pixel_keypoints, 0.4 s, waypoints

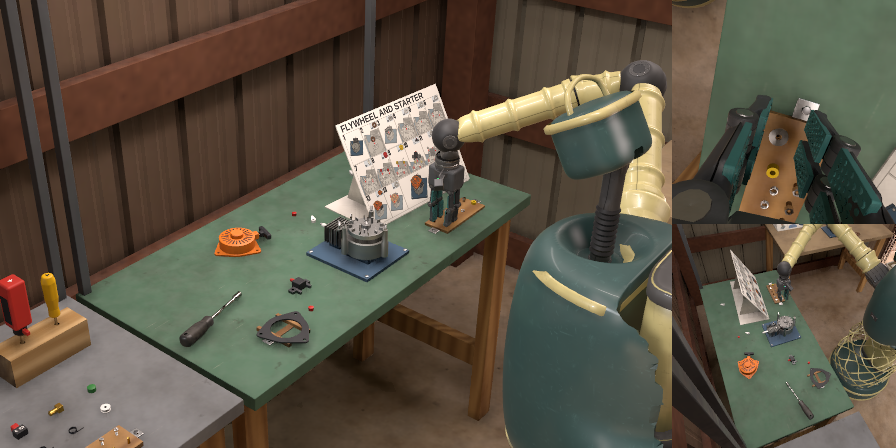R 288 -25 2486, 0 87 50, -78 -31 54, 32. Base. Camera 1279, 0 -86 -50

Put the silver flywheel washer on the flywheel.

R608435505 B500500500
